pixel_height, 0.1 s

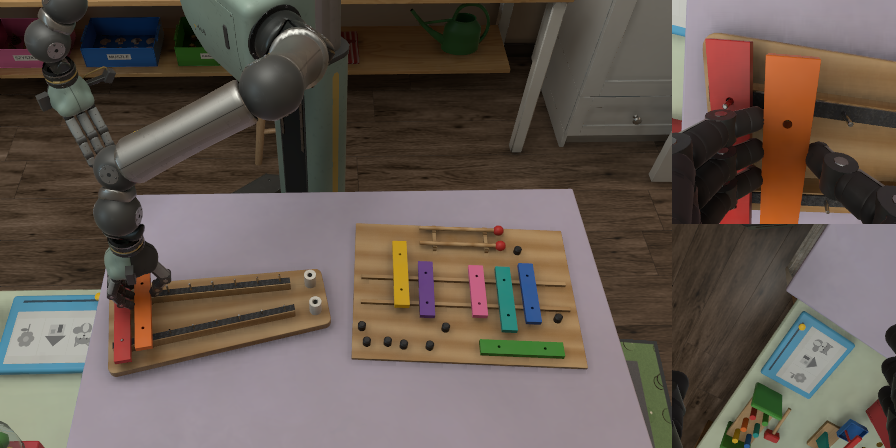R -508 1006 1023, 0 100 0, 63 0 -78, 126, tips 0 -75 145, 23 74 147, 0 74 147, -23 74 147. L -364 1124 720, -5 100 -2, 98 5 18, 25, tips 0 23 144, 23 -21 146, 0 -20 146, -23 -20 146. Base. Camera 1210, 0 79 62, 100 -1 0

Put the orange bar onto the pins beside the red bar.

R084134204 L141292081500500500485t500487496i500506498m500505499r500505499 B500500500
